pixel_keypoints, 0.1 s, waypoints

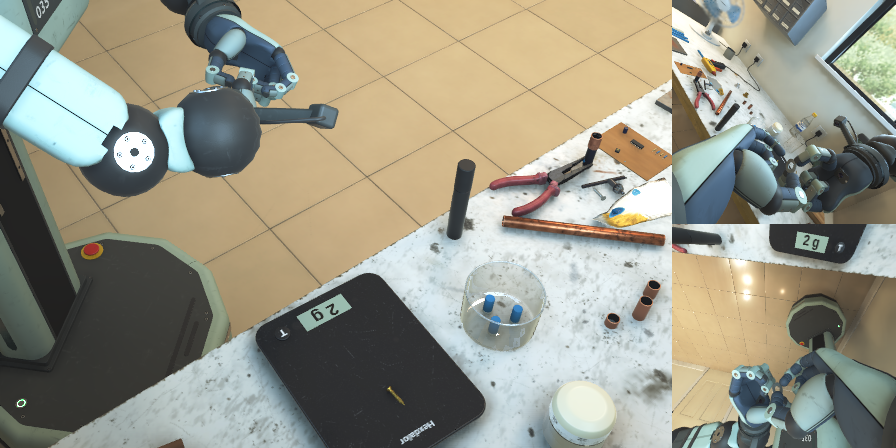R -95 -138 782, 6 -74 67, -26 63 73, 4, tips 15 26 90, 15 49 92, 5 36 58, -8 35 51. L -92 -135 780, -7 75 -66, -96 -22 -15, 16, tips 14 -19 91, 14 -59 92, 5 -37 62, -9 -34 55. Camera 733, 0 -67 -75

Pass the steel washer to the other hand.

R389418498409288501405310497t501503499i500498499m500500501r500499501 L426205496391299495429313496t500500500i500499500m500500500r500500500
